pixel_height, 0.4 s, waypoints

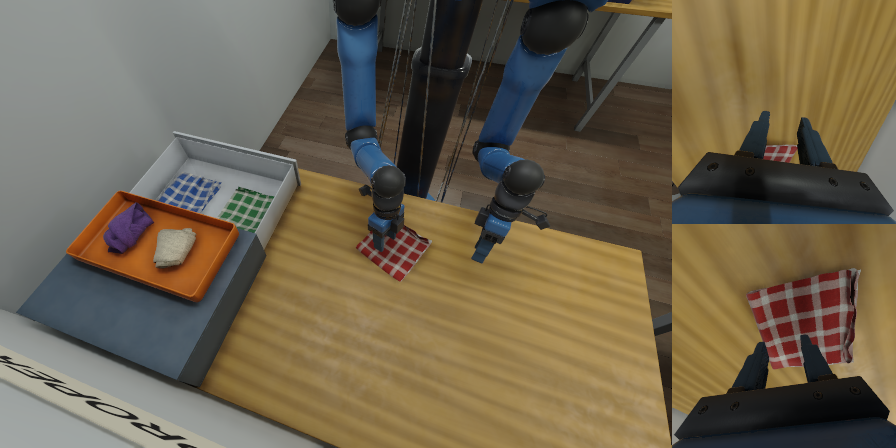R 106 816 463, 4 99 -13, 68 7 73, 46. L 341 767 396, -18 93 -32, -45 -36 -81, 40. Base. Camera 885, -3 84 54, 100 4 0

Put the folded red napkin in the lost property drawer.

R380255036516500503503 L508268130495486495500
